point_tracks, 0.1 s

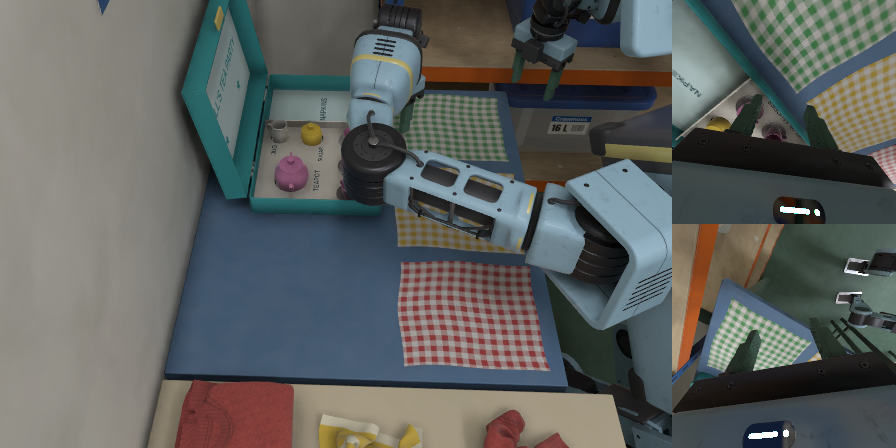R 397 -282 1365, 0 66 75, 68 55 -49, 69. L 112 -211 1336, 1 64 77, 63 59 -50, 59. Base. Camera 948, 0 -66 -75
0: (545.7, 31.8, 1.275)
1: (514.0, 73.9, 1.386)
2: (550.0, 93.8, 1.343)
10: (395.3, 66.5, 1.244)
11: (405.1, 126.7, 1.316)
12: (378.4, 106.3, 1.356)
base: (0.000, 0.000, 0.000)

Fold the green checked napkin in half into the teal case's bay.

0: (537.0, 37.2, 1.282)
1: (508.8, 77.8, 1.396)
2: (539.2, 99.4, 1.349)
10: (399.8, 63.2, 1.258)
11: (407.0, 124.0, 1.328)
12: (384.5, 101.9, 1.371)
